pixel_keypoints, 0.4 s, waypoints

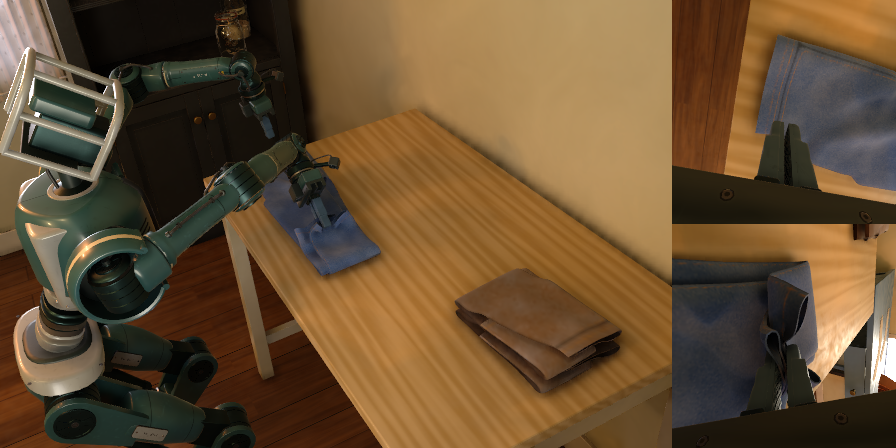R -26 0 1690, 40 88 -24, 25 -36 -90, 7. L -182 -250 1959, 26 74 62, 43 49 -76, 3. Base. Camera 1834, -10 -81 -58

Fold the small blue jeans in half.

R468432500486502504489493497 L418307500435366498430359502 B500500500
